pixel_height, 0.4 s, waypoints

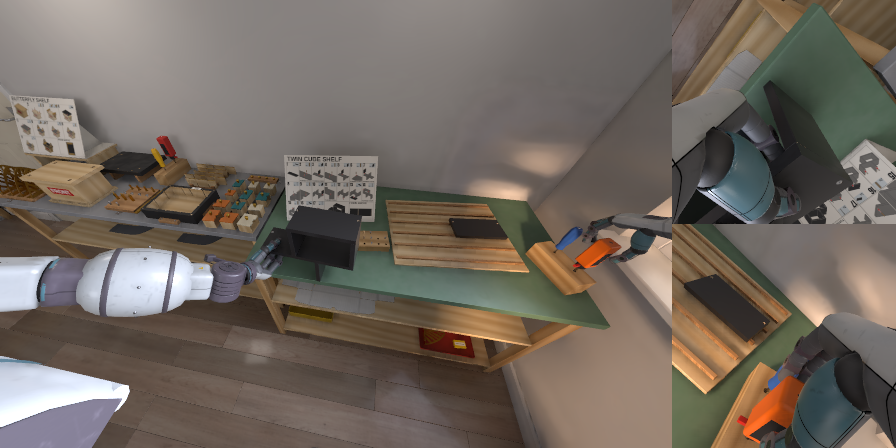R 846 555 448, 0 100 1, -16 -1 99, 61, tips 22 17 153, 30 98 155, 6 99 154. L -212 635 518, 43 0 90, 0 -100 0, 10, tips 20 -37 155, 29 -67 153, 6 -67 154. Base. Camera 755, 0 71 71, 100 0 0

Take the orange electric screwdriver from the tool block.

R602247201500500500487t500506500i500491500m500492500 L277246120500500500490t502481495i500509497m500504498 B500500500
